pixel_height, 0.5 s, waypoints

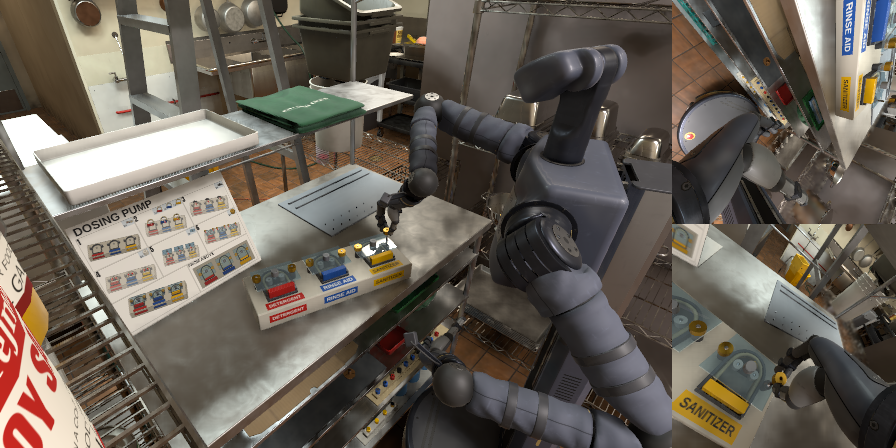R 141 647 940, -1 100 0, -52 -1 85, 13, tips 15 31 124, 24 59 126, 6 60 125, -10 42 56, -22 42 51. L 245 719 616, 52 5 85, 46 -86 -23, 96, tips 15 12 123, 21 -106 124, 4 -106 125, -13 -107 122, -28 -104 102. Base. Camera 771, -1 56 83, 100 1 0

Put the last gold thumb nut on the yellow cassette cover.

R386229123500500499488t502513496i498491497m500494498r500499500l500500501 L444331052
